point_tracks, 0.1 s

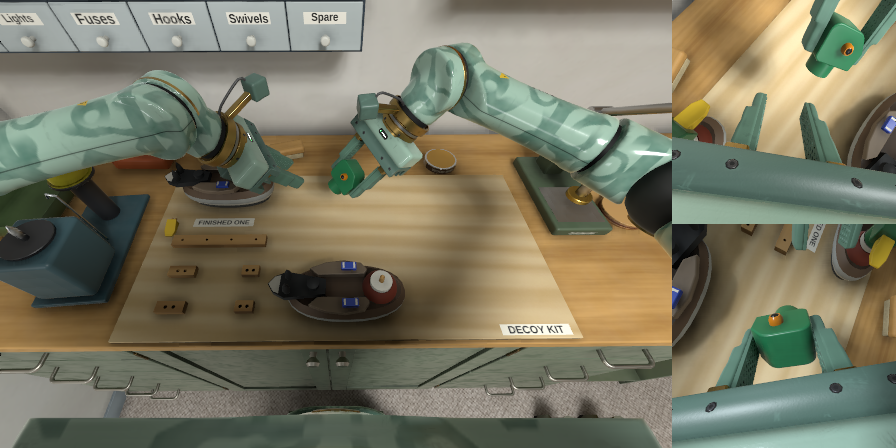R 22 -82 504, -59 52 61, -52 -83 20, 50. L -79 -89 488, 54 14 83, 46 77 -43, 36. Base. Head 0 54. Camera 510, 0 -59 -81
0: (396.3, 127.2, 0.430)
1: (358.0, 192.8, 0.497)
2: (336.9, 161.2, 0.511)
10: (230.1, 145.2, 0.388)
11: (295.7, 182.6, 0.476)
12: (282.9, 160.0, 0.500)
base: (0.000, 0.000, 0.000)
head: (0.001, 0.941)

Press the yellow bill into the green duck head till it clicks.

0: (399.8, 134.2, 0.388)
1: (368.8, 203.2, 0.467)
2: (343.7, 179.7, 0.474)
10: (199.0, 144.2, 0.395)
11: (265.2, 186.7, 0.485)
12: (250.4, 169.3, 0.512)
head: (0.003, 0.942)
